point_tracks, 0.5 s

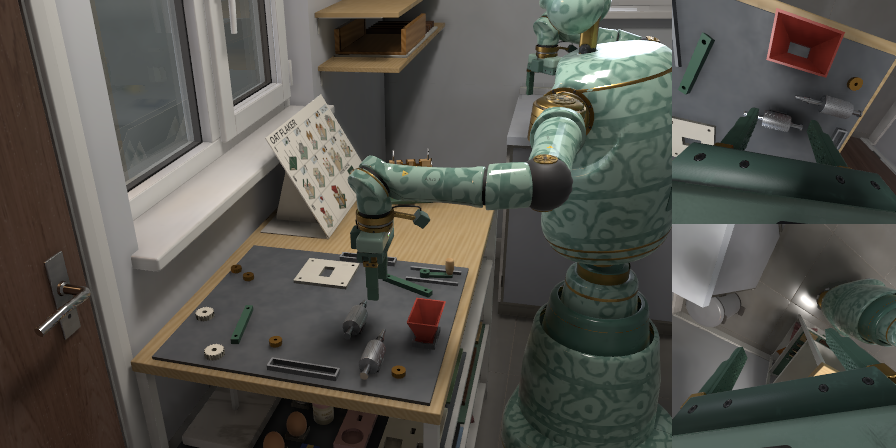R 645 -402 2097, 4 90 43, 45 36 -81, 110. L 79 113 1283, 6 90 43, -27 43 -86, 69. Base. Camera 772, -5 -90 -43
0: (545.6, 55.0, 2.046)
1: (527.8, 89.7, 2.150)
2: (557.1, 98.3, 2.044)
10: (374.4, 225.4, 1.231)
11: (371.5, 294.2, 1.244)
12: (381.4, 270.7, 1.321)
base: (0.000, 0.000, 0.000)

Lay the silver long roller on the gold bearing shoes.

0: (545.5, 55.0, 2.046)
1: (527.7, 89.7, 2.150)
2: (557.1, 98.4, 2.045)
10: (365.1, 265.9, 1.153)
11: (361.2, 339.0, 1.165)
12: (374.2, 311.8, 1.241)
